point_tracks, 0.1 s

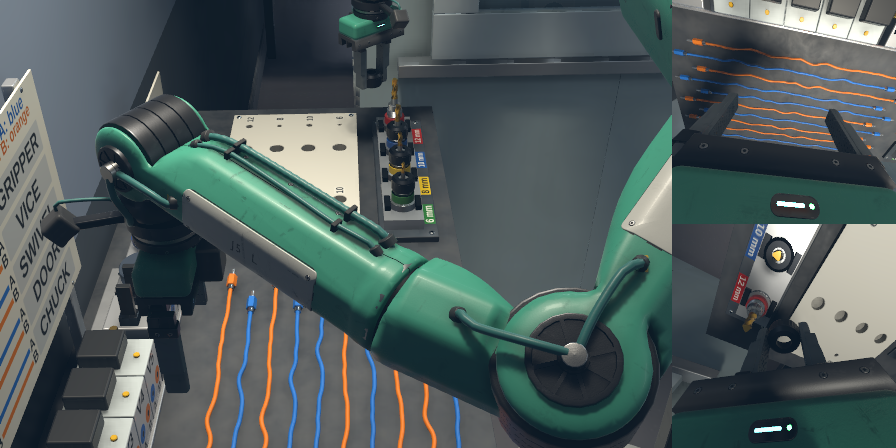R 63 -261 1506, 2 81 59, -79 38 -49, 36. L -144 106 813, 3 81 59, 1 -59 81, 110. Base. Camera 1676, -2 -81 -59
0: (370.8, 12.6, 1.435)
1: (382.4, 72.1, 1.520)
2: (358.3, 81.4, 1.492)
10: (168.3, 233.3, 0.742)
11: (195.7, 289.4, 0.865)
12: (174.9, 383.2, 0.760)
base: (0.000, 0.000, 0.000)

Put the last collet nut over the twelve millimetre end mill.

0: (389.5, 4.5, 1.442)
1: (392.9, 63.7, 1.529)
2: (383.4, 74.0, 1.496)
10: (168.4, 233.2, 0.742)
11: (195.8, 289.3, 0.865)
12: (175.1, 383.1, 0.760)
